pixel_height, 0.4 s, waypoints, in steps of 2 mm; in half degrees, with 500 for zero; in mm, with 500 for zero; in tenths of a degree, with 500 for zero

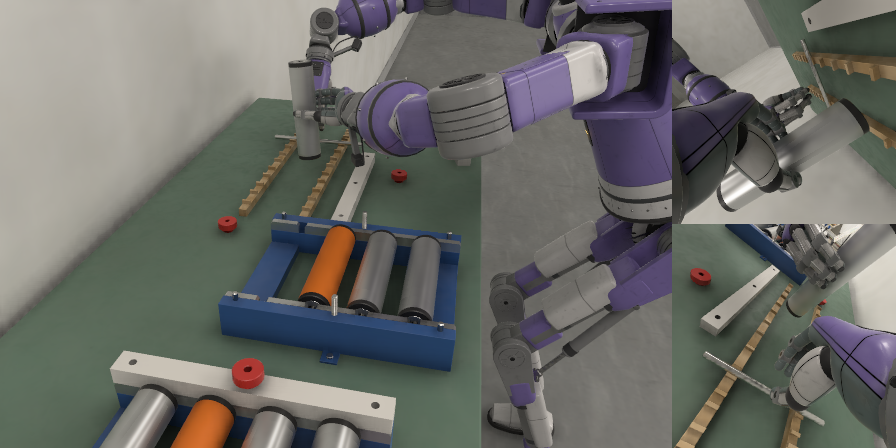R -34 475 1276, 0 100 0, -21 0 -98, 22, tips 15 29 124, 23 66 126, 6 65 125, -10 40 66. L -54 390 1111, -88 15 45, -47 -9 -88, 42, tips 15 -18 125, 21 -74 125, 4 -75 125, -13 -74 121. Base. Camera 1345, 0 51 86, 100 -1 0

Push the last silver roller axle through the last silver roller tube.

R319133420500500500499t500500500i500499499m500500500r500500500 L307109478500500500485t500476495i500513498m500507498r500503499 B500500500
